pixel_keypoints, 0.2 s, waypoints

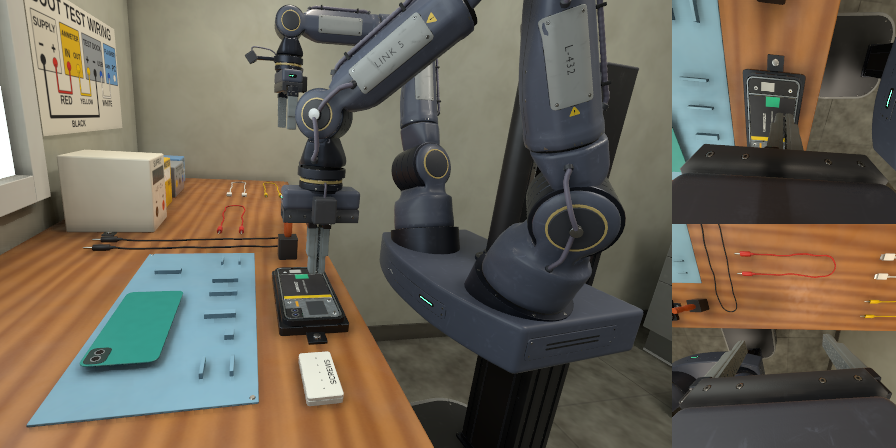R -123 -250 909, -7 96 27, -32 -28 90, 110. L -31 63 570, -7 96 27, 97 1 23, 2. Camera 1085, 7 -96 -27

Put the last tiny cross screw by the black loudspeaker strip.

R452272500455350500445348500 L484447550487553549471554548
